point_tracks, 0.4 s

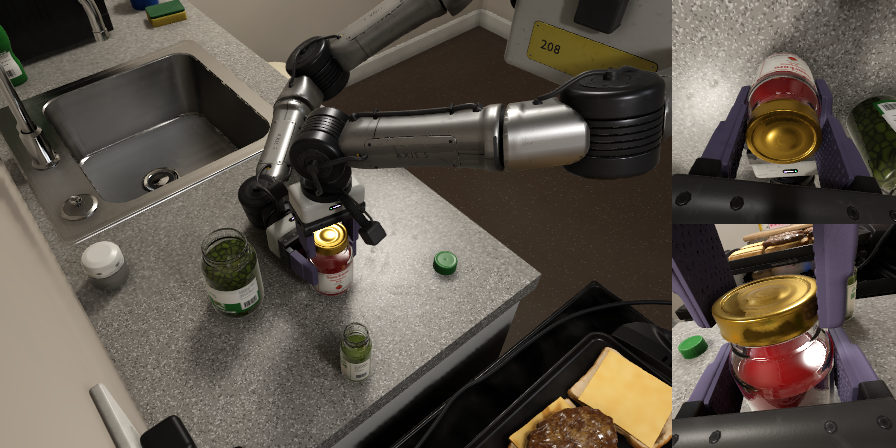R -9 55 879, 67 53 -51, -74 51 -44, 71. L -11 17 837, 3 67 74, -90 34 -28, 60. Base. Camera 740, -3 -67 -74
0: (281.5, 217.7, 0.941)
1: (350.4, 242.8, 0.899)
2: (307.4, 274.0, 0.859)
10: (324.8, 175.2, 0.748)
11: (303.6, 243.8, 0.826)
12: (351.6, 225.2, 0.848)
base: (0.000, 0.000, 0.000)

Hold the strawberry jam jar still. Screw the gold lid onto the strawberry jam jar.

0: (281.5, 217.7, 0.941)
1: (348.1, 244.5, 0.897)
2: (309.9, 272.2, 0.861)
10: (324.9, 178.5, 0.752)
11: (305.8, 243.1, 0.834)
12: (349.9, 231.0, 0.848)
